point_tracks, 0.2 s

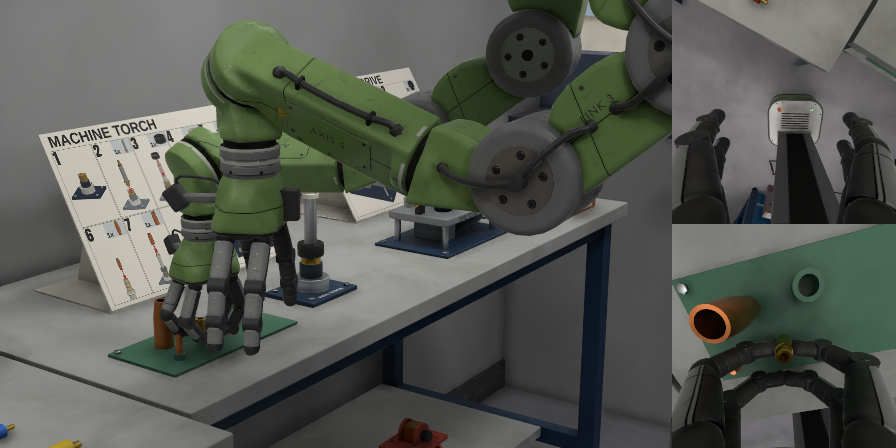R -178 161 1559, 1 97 25, 74 -18 65, 12, tips 18 -13 130, 18 14 130, -18 5 130, -18 -5 130. L -83 94 1148, 1 97 25, 21 -25 95, 126, tips 18 74 147, 18 -74 147, -18 -74 147, -18 74 147. Base. Camera 1363, -1 -97 -25
0: (203.5, 255.7, 1.529)
1: (197.8, 341.3, 1.549)
2: (216.3, 335.7, 1.570)
3: (0.018, -0.013, 0.130)
4: (0.018, 0.014, 0.130)
5: (-0.018, 0.005, 0.130)
6: (-0.018, -0.005, 0.130)
10: (250.4, 200.4, 1.118)
11: (272.5, 292.7, 1.217)
12: (232.7, 338.9, 1.079)
13: (0.018, 0.074, 0.147)
14: (0.018, -0.074, 0.147)
15: (-0.018, -0.074, 0.147)
16: (-0.018, 0.074, 0.147)
base: (0.000, 0.000, 0.000)

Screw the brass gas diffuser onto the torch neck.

0: (210.3, 234.2, 1.537)
1: (208.0, 318.6, 1.561)
2: (219.6, 315.3, 1.574)
3: (0.018, -0.003, 0.124)
4: (0.018, -0.002, 0.120)
5: (-0.018, -0.010, 0.119)
6: (-0.018, 0.011, 0.119)
10: (250.6, 200.4, 1.118)
11: (272.6, 292.7, 1.217)
12: (232.8, 338.9, 1.078)
